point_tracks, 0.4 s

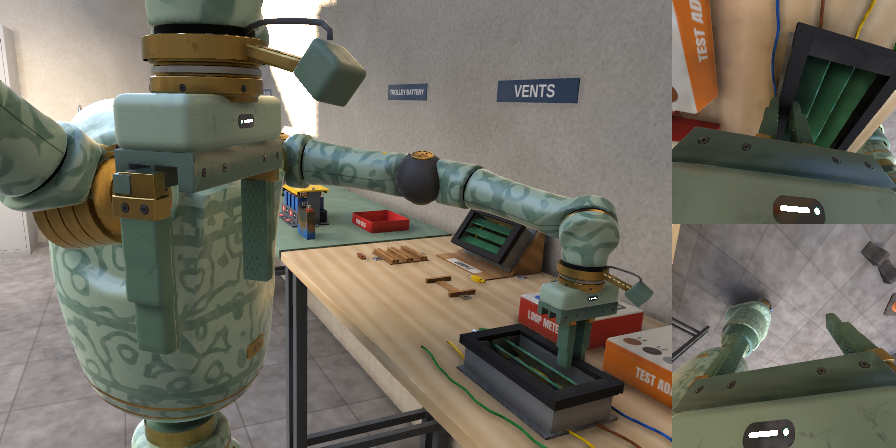R -76 42 334, -1 97 23, -30 22 -93, 110. L 363 207 812, -1 97 23, -93 7 -36, 15. Base. Camera 443, 2 -97 -23
0: (207.3, 95.4, 0.306)
1: (259.6, 260.6, 0.394)
2: (151.1, 331.4, 0.274)
10: (579.7, 283.3, 0.784)
11: (561.2, 358.6, 0.805)
12: (578.8, 354.8, 0.818)
base: (0.000, 0.000, 0.000)

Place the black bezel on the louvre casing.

0: (207.2, 95.3, 0.306)
1: (259.5, 260.5, 0.394)
2: (151.2, 331.1, 0.274)
10: (579.7, 282.8, 0.784)
11: (557.9, 358.8, 0.804)
12: (581.9, 353.6, 0.821)
